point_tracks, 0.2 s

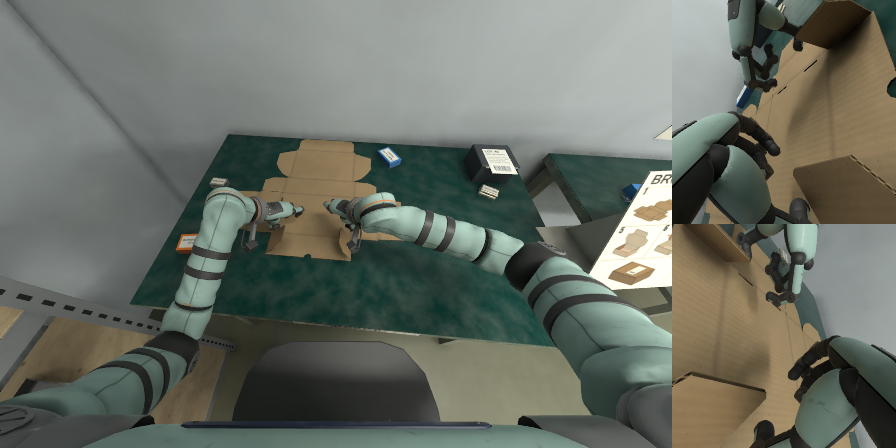R 11 -14 635, 4 33 94, -74 -62 24, 31, tips 16 9 91, 13 69 91, 5 37 62. L -136 -6 636, 0 34 94, -85 49 -18, 31, tips 13 -10 91, 13 -69 92, 5 -37 62. Base. Head 0 49. Camera 1345, 0 -55 -84
0: (337.7, 200.0, 0.521)
1: (345.6, 223.7, 0.628)
2: (332.0, 212.5, 0.641)
3: (0.016, 0.009, 0.091)
4: (0.013, 0.069, 0.091)
5: (0.005, 0.037, 0.062)
10: (277.0, 202.6, 0.524)
11: (279.2, 225.1, 0.632)
12: (295.0, 216.4, 0.641)
13: (0.013, -0.010, 0.091)
14: (0.013, -0.069, 0.092)
15: (0.005, -0.037, 0.062)
base: (0.000, 0.000, 0.000)
head: (0.001, 0.849)

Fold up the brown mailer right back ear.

0: (350.1, 184.6, 0.538)
1: (355.6, 210.0, 0.645)
2: (342.3, 199.5, 0.658)
3: (0.014, 0.009, 0.091)
4: (0.012, 0.068, 0.091)
5: (0.005, 0.037, 0.063)
10: (279.2, 187.6, 0.531)
11: (280.0, 214.5, 0.635)
12: (296.0, 206.5, 0.646)
13: (0.013, -0.009, 0.090)
